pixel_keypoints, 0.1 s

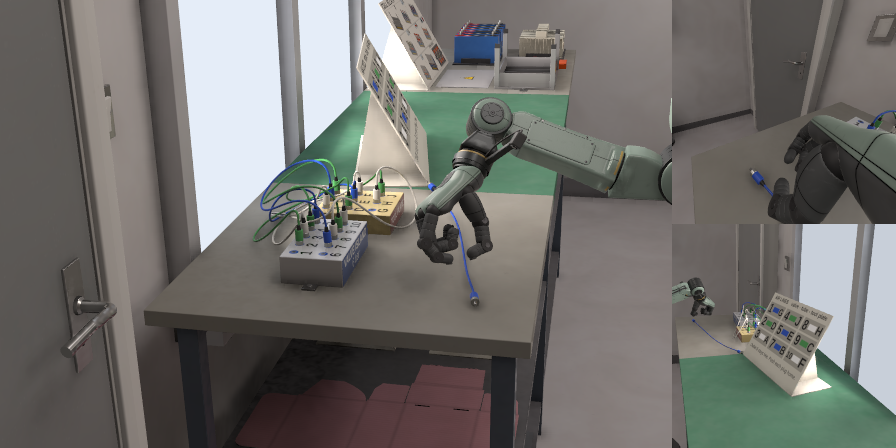R 204 64 1585, 21 97 -12, -92 16 -34, 14, tips 22 33 129, 23 80 131, 8 53 89, -13 49 79. Base. Camera 673, -4 -94 -35

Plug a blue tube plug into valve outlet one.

R607454500632557500614563500t500500500i500500500m500500500r500500499 B500500500
